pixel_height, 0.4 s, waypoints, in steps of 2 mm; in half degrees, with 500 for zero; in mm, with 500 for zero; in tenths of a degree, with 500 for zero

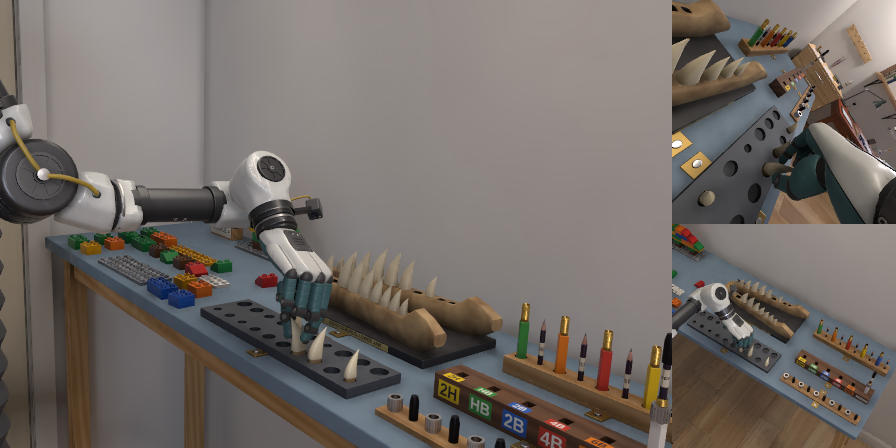R -36 348 966, -11 98 -19, 73 -5 -68, 5, tips 15 33 125, 15 62 126, 6 44 74, -10 40 66, -22 39 59. Base. Camera 1195, 1 20 98, 100 -4 0

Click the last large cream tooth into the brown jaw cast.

R297332422500500500495t501507498i501493498m500500500r500500499l500500500 B500500500
